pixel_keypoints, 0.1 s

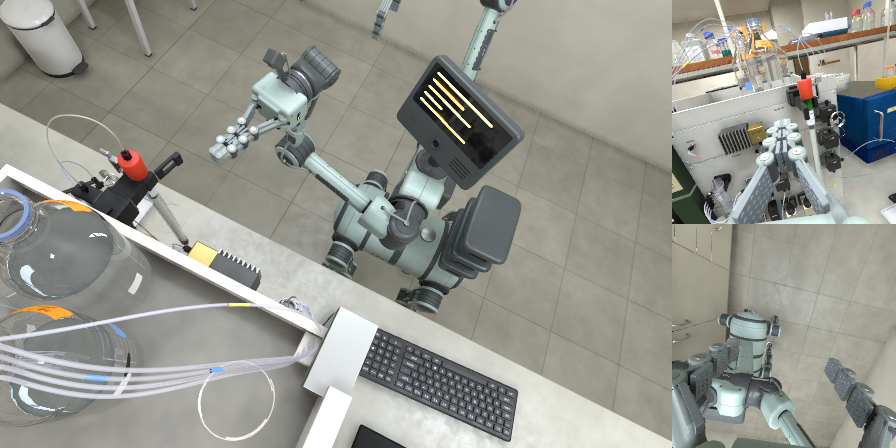R 130 -535 1018, -14 38 92, 43 -81 40, 116. L -179 -114 599, -61 70 -38, -78 -61 14, 0. Camera 1974, 14 -38 -92

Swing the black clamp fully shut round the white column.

R560141499 L436326497
